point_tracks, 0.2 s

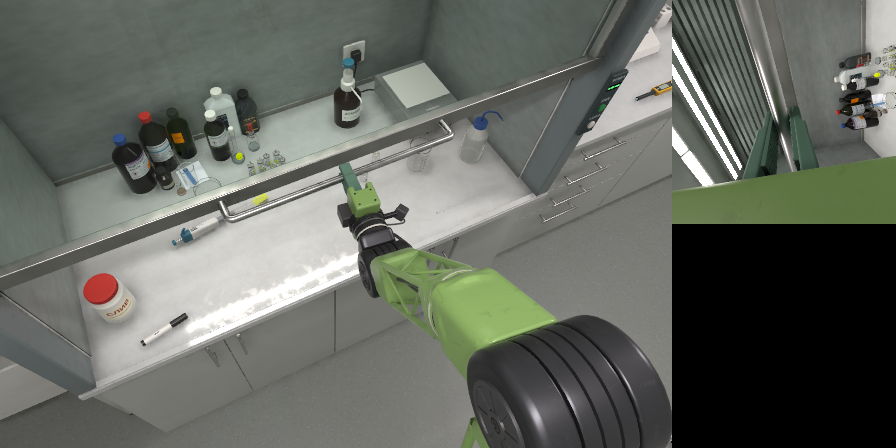R 15 -115 985, -32 -80 50, 0 53 85, 16. Camera 2184, 0 -53 -85
0: (362.9, 213.5, 0.925)
1: (342.4, 161.0, 0.970)
2: (342.1, 172.0, 1.000)

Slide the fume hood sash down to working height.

0: (362.4, 220.1, 0.943)
1: (342.2, 170.8, 0.995)
2: (342.1, 177.0, 1.012)
